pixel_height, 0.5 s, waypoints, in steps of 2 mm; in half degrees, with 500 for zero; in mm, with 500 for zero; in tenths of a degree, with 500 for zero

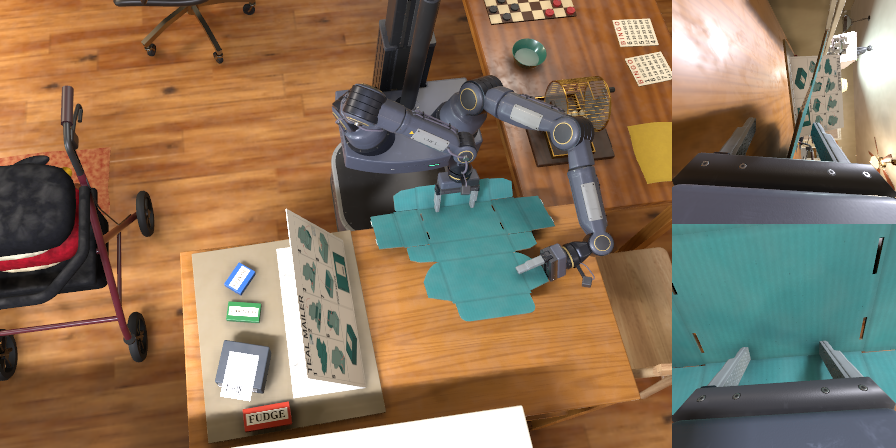R 388 1726 814, 5 94 -33, -99 0 -14, 96. L 539 1650 564, -91 21 -35, -28 -94 17, 76. Base. Camera 2575, 2 92 40, 100 -2 0

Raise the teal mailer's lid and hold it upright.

R452217442529500504450 L517274467468515517460 B500500500
